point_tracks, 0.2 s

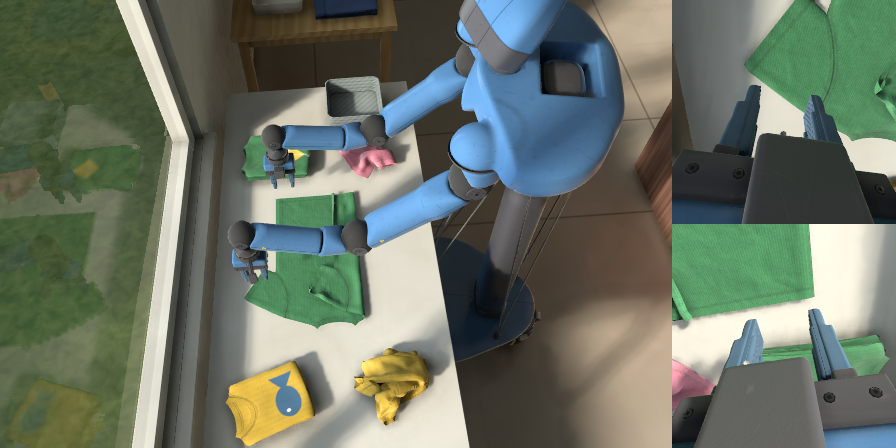R -173 -136 1989, 7 56 83, -100 9 2, 47. L -238 154 1797, 7 56 83, 100 -9 -2, 44. Base. Camera 1676, -5 -56 -83
0: (277.5, 158.4, 1.890)
1: (292.8, 181.0, 1.988)
2: (272.8, 182.8, 1.990)
10: (247.9, 253.7, 1.698)
11: (266.1, 273.5, 1.796)
12: (244.7, 275.3, 1.797)
base: (0.000, 0.000, 0.000)

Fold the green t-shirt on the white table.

0: (270.6, 157.5, 1.886)
1: (287.8, 179.7, 1.983)
2: (268.0, 182.1, 1.987)
10: (236.7, 253.3, 1.693)
11: (257.3, 272.8, 1.790)
12: (236.1, 275.1, 1.794)
